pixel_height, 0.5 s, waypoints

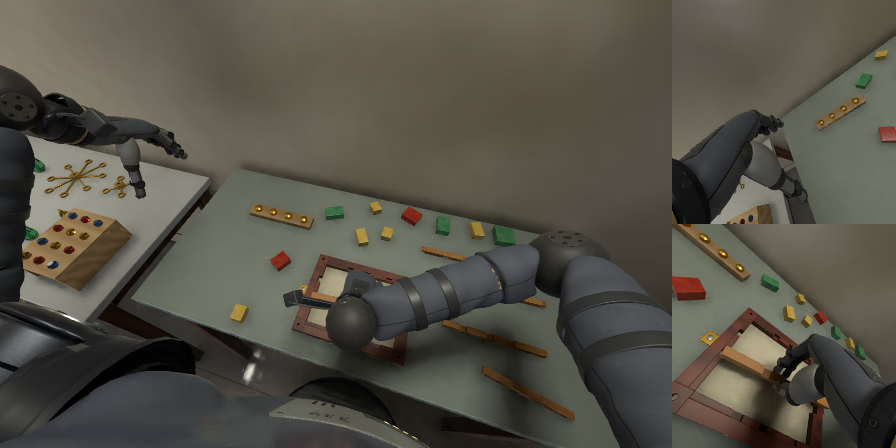R 38 578 216, 0 100 0, 29 0 96, 9, tips 15 33 124, 25 56 126, 6 57 125, -10 41 57, -21 39 56. L -344 345 391, 0 100 0, -28 0 -96, 96, tips 15 12 123, 21 -106 124, 4 -106 125, -13 -107 122, -28 -104 102. Base. Camera 633, 0 80 60, 100 0 0

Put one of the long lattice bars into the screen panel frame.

R349302046497502501491t503522492i497488495m499490495r500500499l500501500 L161170289 B500500500
